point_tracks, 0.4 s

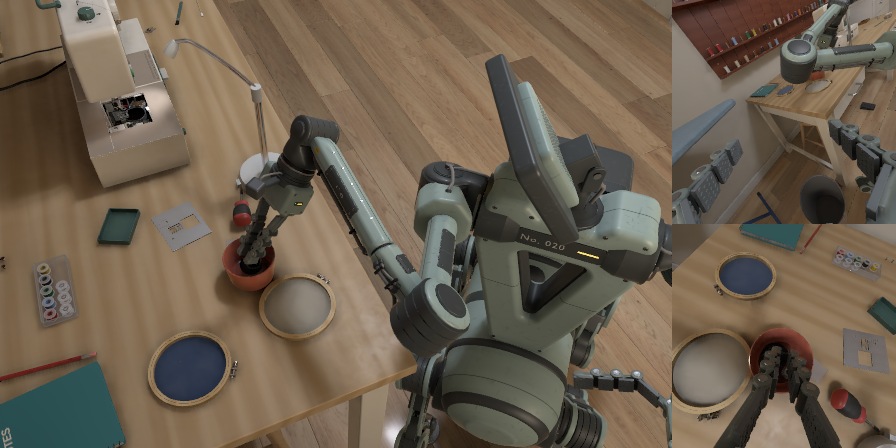R -148 45 1068, -47 77 43, -57 -64 52, 11. L 295 243 768, -92 1 39, 31 -58 75, 116. Camera 913, -1 -64 -77
0: (279.5, 194.6, 1.017)
1: (254.0, 255.2, 1.060)
2: (245.2, 243.4, 1.077)
10: (681.2, 429.9, 0.722)
11: (572.7, 376.4, 0.820)
12: (570.3, 465.9, 0.717)

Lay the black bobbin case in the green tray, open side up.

0: (259.5, 174.0, 0.996)
1: (230.7, 233.0, 1.044)
2: (225.0, 221.5, 1.060)
10: (681.3, 429.8, 0.722)
11: (572.7, 376.4, 0.820)
12: (570.4, 465.9, 0.717)
